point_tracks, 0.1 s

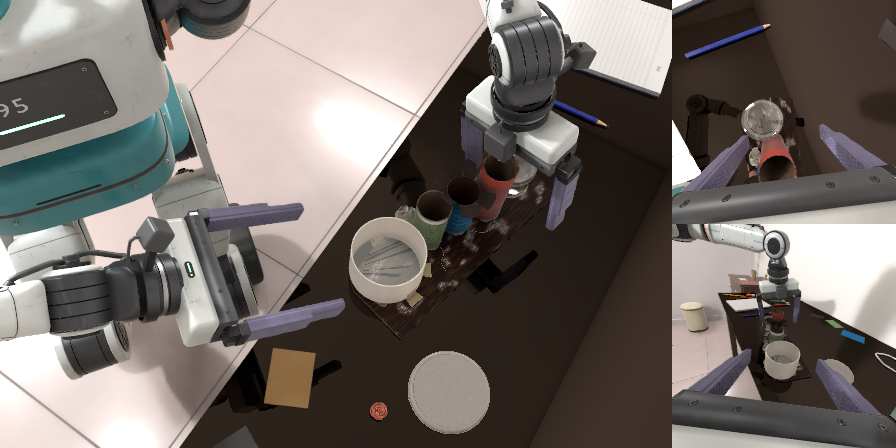R -29 40 761, 84 -12 52, 37 83 -41, 119. L 240 -47 891, 17 50 85, 66 58 -47, 128. Camera 830, 1 -44 -90
0: (212.2, 275.0, 0.698)
1: (289.0, 208.6, 0.789)
2: (332.0, 311.1, 0.733)
10: (517.5, 134.2, 0.789)
11: (556.9, 219.7, 0.856)
12: (470.4, 159.2, 0.926)

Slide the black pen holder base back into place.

0: (212.1, 274.9, 0.698)
1: (288.9, 208.4, 0.789)
2: (332.0, 310.9, 0.733)
10: (512.8, 144.1, 0.809)
11: (551.8, 227.0, 0.875)
12: (467.5, 167.4, 0.946)
